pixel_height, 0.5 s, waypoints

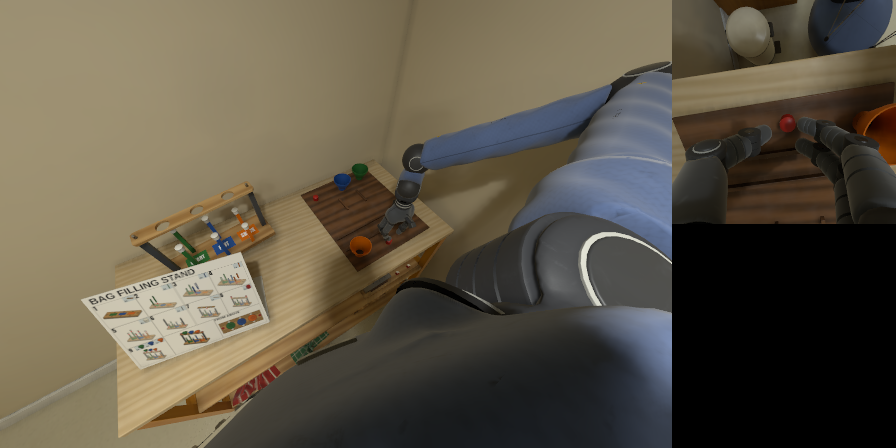R 239 781 538, 1 100 -1, -94 1 -33, 32, tips 0 -28 177, 15 26 178, -15 27 178. Base. Head -31 53. Camera 867, 0 80 60, 100 0 0

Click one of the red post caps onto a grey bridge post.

R389238034501500501501t500500500i500501500m500500500 B500500500
